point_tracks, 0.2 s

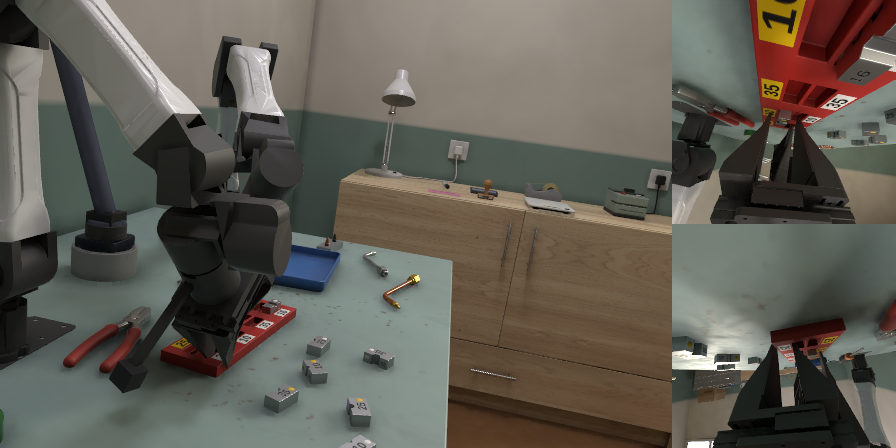R -138 154 675, 10 64 77, -94 -20 29, 20. L -144 125 754, -32 84 -44, 93 19 -30, 32. Camera 326, 13 -97 -21
0: (185.9, 300.1, 0.583)
1: (232.1, 359.7, 0.669)
2: (201.9, 350.6, 0.681)
10: (258.6, 240.3, 0.806)
11: (241.7, 324.0, 0.746)
12: (206.7, 314.2, 0.761)

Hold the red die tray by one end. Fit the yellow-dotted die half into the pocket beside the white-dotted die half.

0: (185.8, 300.1, 0.583)
1: (228.1, 358.6, 0.670)
2: (205.4, 351.6, 0.679)
10: (258.6, 240.6, 0.807)
11: (241.7, 324.3, 0.746)
12: (206.7, 314.6, 0.762)
